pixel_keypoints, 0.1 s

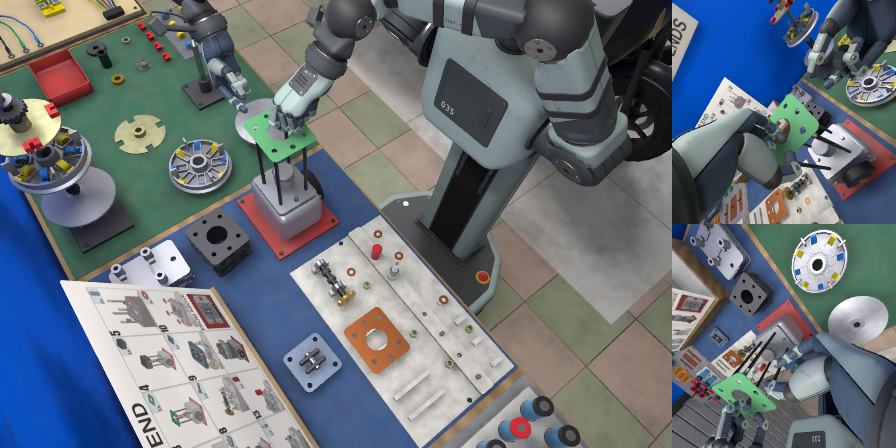R -161 -211 818, 59 77 -24, -12 38 92, 13, tips 13 21 104, 13 57 105, 5 36 63, -8 34 55. L -68 -164 794, -2 49 87, 79 -53 32, 7, tips 14 -25 90, 15 -52 92, 6 -37 56, -8 -35 50. Base. Camera 880, 4 -48 -88

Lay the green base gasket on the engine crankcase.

R370244500405309503406323497t500500500i500500500m500499499r500500500 L455275510463353507454361510t500498499i501504499m500500500r500500500 B500500500
